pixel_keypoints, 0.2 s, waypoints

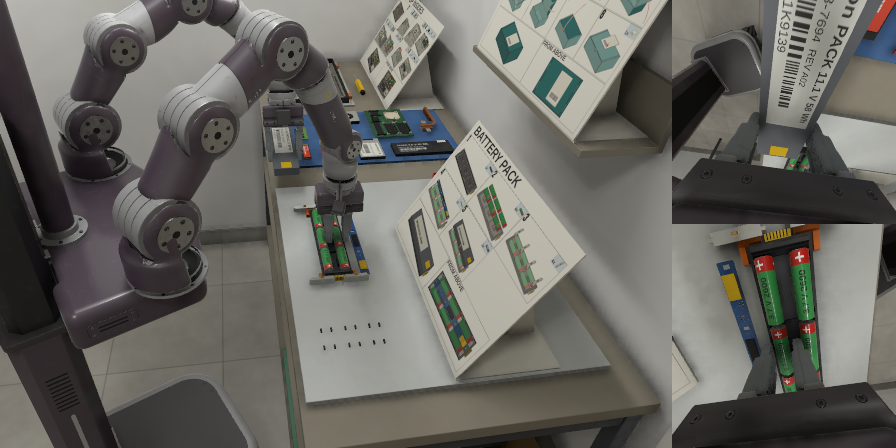R 2 22 1192, -4 80 60, -99 7 -15, 24. L -125 -167 1347, 2 95 30, 99 -7 15, 59. Base. Camera 781, 4 -79 -61

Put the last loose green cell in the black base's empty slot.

R502441496512509497488512496 L446322500462395499434398501
